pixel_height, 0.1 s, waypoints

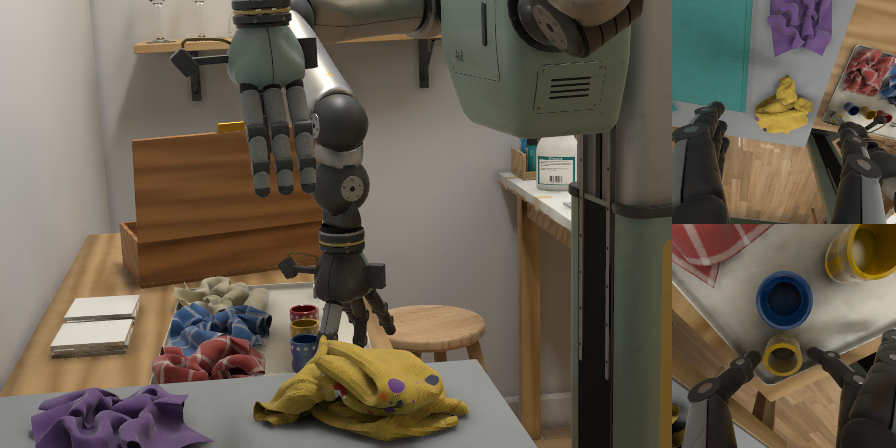R -8 481 1348, -1 100 -1, 41 1 91, 52, tips 0 -36 145, 23 103 129, 0 34 147, -23 102 129. L -74 180 1100, 1 100 0, -22 0 98, 126, tips 0 76 145, 23 -74 147, 0 -74 147, -23 -74 147. Base. Camera 511, -1 22 98, 100 5 0

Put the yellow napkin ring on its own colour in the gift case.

R345356030500500500490t500505500i500499502m500495500r500500500 L272166331500500501500 B500500500
